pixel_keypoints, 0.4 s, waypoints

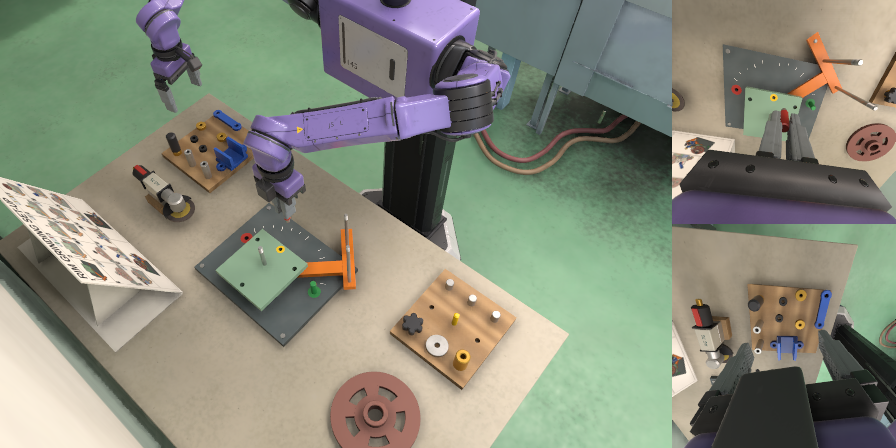R -382 -328 1391, 4 57 82, 45 -74 49, 94. L -105 -32 1147, 5 57 82, 75 52 -41, 13. Base. Camera 1965, -4 -57 -82

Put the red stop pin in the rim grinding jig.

R334246500334326500361283500 L396440621408491614402484608 B500500500
